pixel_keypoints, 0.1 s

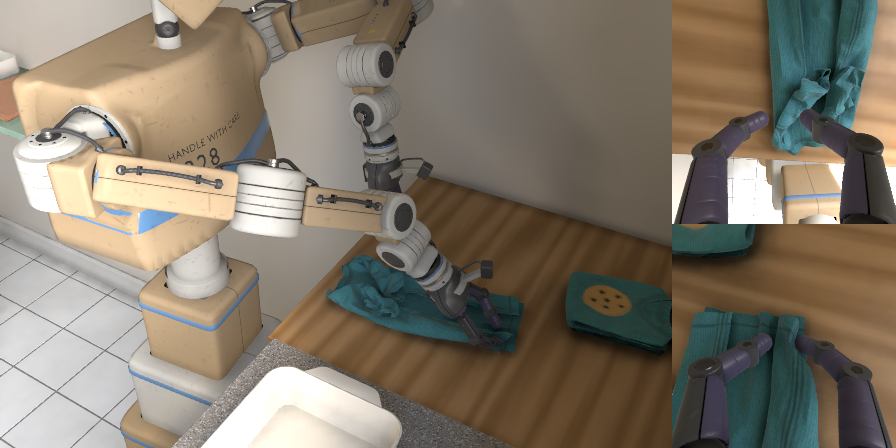R 264 178 1116, 68 63 37, -25 67 -70, 20, tips 0 -20 146, 0 18 146. L 103 14 1206, 17 88 45, -38 48 -79, 29, tips 0 23 146, 0 -22 147. Base. Camera 1720, 0 -81 -58

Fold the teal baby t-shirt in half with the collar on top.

R613591502657636505655672499t500495500i500505501 L547420500551521498560500502t500500500i500499500 B500500500
